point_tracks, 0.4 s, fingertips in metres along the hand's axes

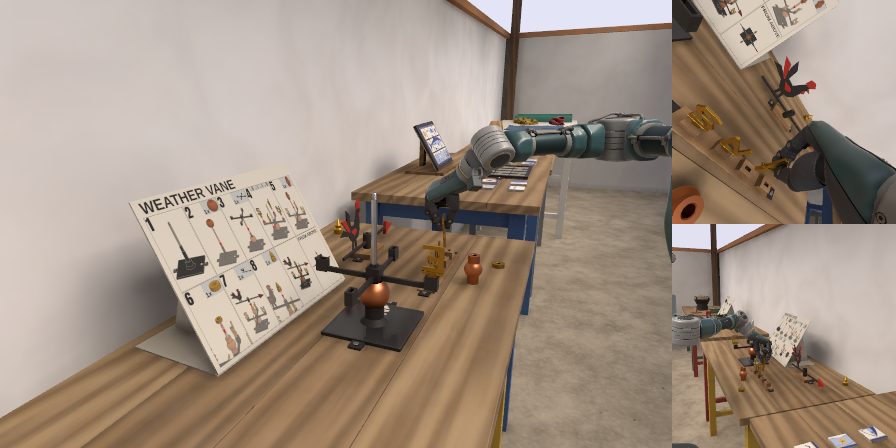R 253 -1 1114, 16 81 57, -91 -10 40, 0, tips 14 39 125, 24 51 126, 7 54 125, -10 40 59, -21 40 54. Base. Camera 429, -2 -96 -28
0: (440.4, 178.8, 1.046)
1: (446.5, 223.0, 1.110)
2: (438.0, 222.1, 1.118)
3 thumb: (0.014, 0.039, 0.125)
4 index: (0.024, 0.051, 0.126)
5 middle: (0.007, 0.054, 0.125)
6 ring: (-0.010, 0.040, 0.059)
7 little: (-0.021, 0.040, 0.054)
base: (0.000, 0.000, 0.000)

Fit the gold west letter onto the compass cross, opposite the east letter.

0: (423.0, 160.4, 1.006)
1: (426.4, 206.7, 1.075)
2: (417.5, 206.4, 1.079)
3 thumb: (0.017, 0.056, 0.118)
4 index: (0.022, 0.044, 0.123)
5 middle: (0.006, 0.048, 0.122)
6 ring: (-0.010, 0.041, 0.057)
7 little: (-0.021, 0.041, 0.051)
